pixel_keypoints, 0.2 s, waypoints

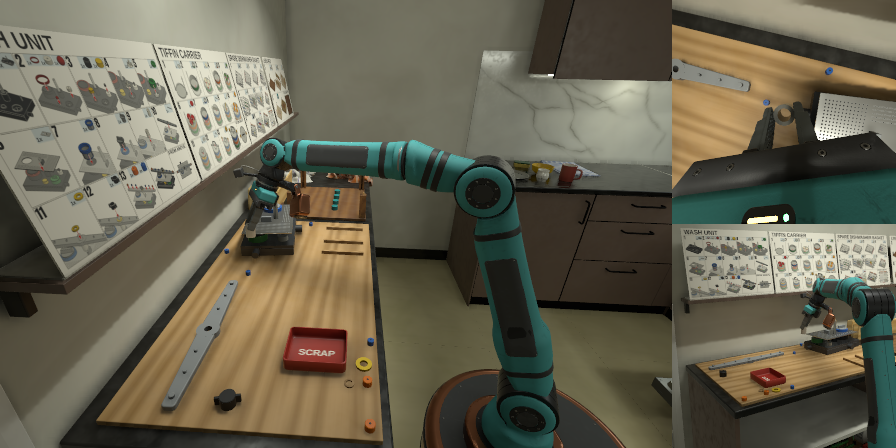R -255 1 1017, -41 89 20, -41 -38 83, 27. Camera 579, 2 -91 -42

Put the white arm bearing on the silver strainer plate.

R437419543425475548422469539
